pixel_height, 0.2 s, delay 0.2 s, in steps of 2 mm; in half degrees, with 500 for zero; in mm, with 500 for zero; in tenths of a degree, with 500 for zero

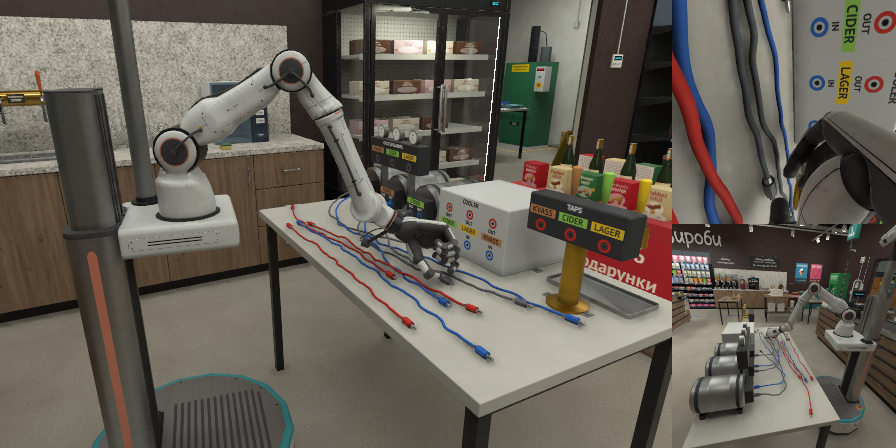R 303 536 1144, 45 63 -63, 81 0 58, 15, tips 24 41 155, 25 93 156, 9 62 105, -14 57 94, -30 56 84. Base. Camera 1362, 0 32 95, 100 1 0

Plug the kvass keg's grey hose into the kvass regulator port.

R446282402500500500499t501499500i500500500m500500500r500500500l500500500 B500500500
